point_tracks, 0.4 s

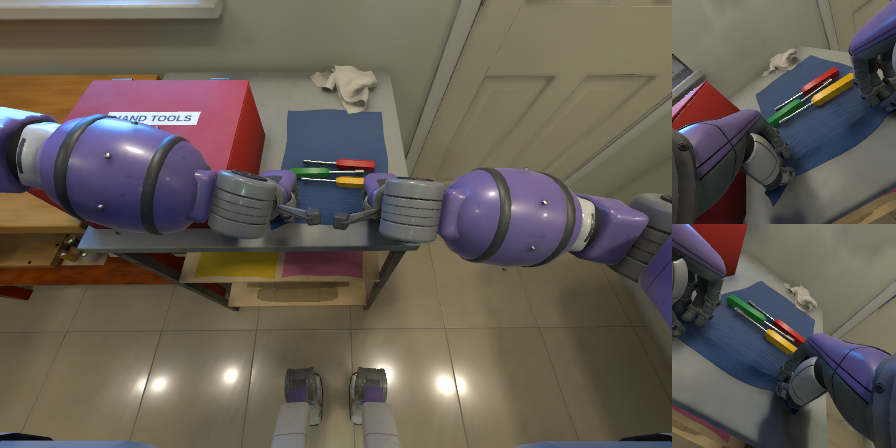R 70 -22 523, -2 46 89, 0 -89 46, 0, tips 17 44 121, 21 58 125, 4 57 124, -12 55 122. L -92 -28 526, 2 46 89, -1 89 -46, 11, tips 15 -31 124, 21 -58 125, 4 -55 125, -13 -54 122. Base. Head 0 62. Camera 1316, 0 -47 -88
0: (379.0, 176.3, 0.416)
1: (369.1, 216.7, 0.519)
2: (368.6, 208.2, 0.528)
3: (0.017, 0.044, 0.121)
4: (0.021, 0.058, 0.125)
5: (0.004, 0.057, 0.124)
6: (-0.012, 0.055, 0.122)
10: (277.9, 172.9, 0.419)
11: (290.0, 216.0, 0.519)
12: (291.3, 203.2, 0.533)
13: (0.015, -0.031, 0.124)
14: (0.021, -0.058, 0.125)
15: (0.004, -0.055, 0.125)
16: (-0.013, -0.054, 0.122)
base: (0.000, 0.000, 0.000)
head: (0.001, 1.082)

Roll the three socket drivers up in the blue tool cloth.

0: (378.9, 175.8, 0.418)
1: (369.1, 216.2, 0.521)
2: (368.5, 207.7, 0.530)
3: (0.018, 0.064, 0.111)
4: (0.020, 0.041, 0.118)
5: (0.004, 0.049, 0.121)
6: (-0.012, 0.053, 0.122)
10: (277.8, 172.7, 0.422)
11: (290.0, 213.3, 0.524)
12: (290.8, 205.0, 0.533)
13: (0.015, -0.037, 0.124)
14: (0.021, -0.052, 0.125)
15: (0.004, -0.047, 0.125)
16: (-0.013, -0.046, 0.121)
